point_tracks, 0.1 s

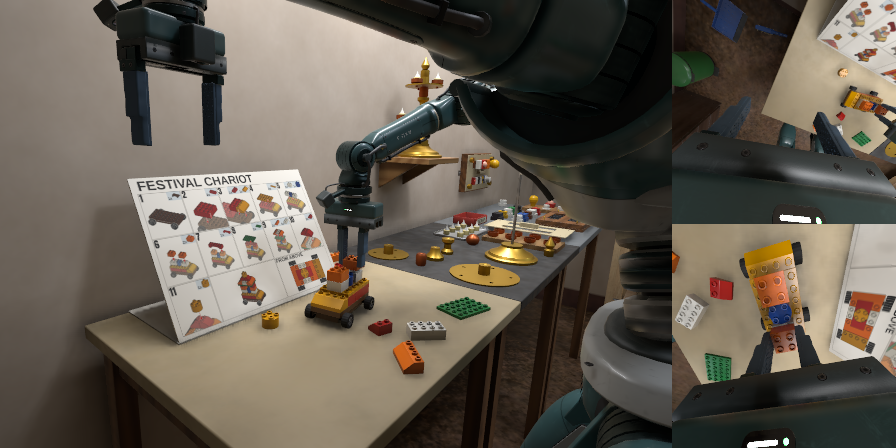R 33 73 834, -2 98 20, -88 -12 47, 30. L -181 -103 470, -3 98 21, 48 -17 86, 88. Base. Camera 346, 3 -98 -21
0: (353.0, 200.6, 0.810)
1: (362.1, 260.4, 0.822)
2: (340.2, 256.5, 0.845)
10: (173.6, 22.1, 0.445)
11: (213.2, 134.8, 0.517)
12: (136.6, 133.0, 0.424)
base: (0.000, 0.000, 0.000)

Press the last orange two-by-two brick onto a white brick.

0: (352.9, 202.2, 0.810)
1: (355.6, 260.7, 0.829)
2: (346.5, 259.1, 0.839)
10: (173.5, 22.0, 0.444)
11: (213.2, 134.8, 0.517)
12: (136.6, 133.1, 0.423)
